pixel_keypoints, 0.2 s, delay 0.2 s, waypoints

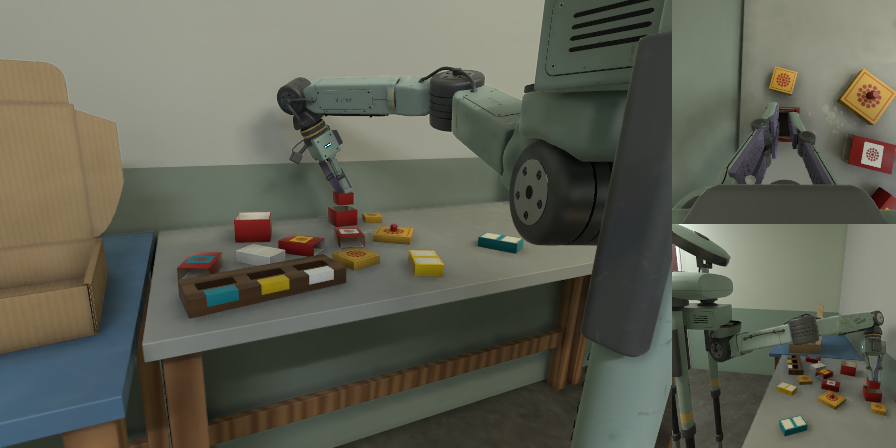R 19 -94 975, 44 81 39, 38 23 -90, 13. Base. Camera 245, 1 -97 -25

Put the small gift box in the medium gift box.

R484386502503446506509450499 B500500500
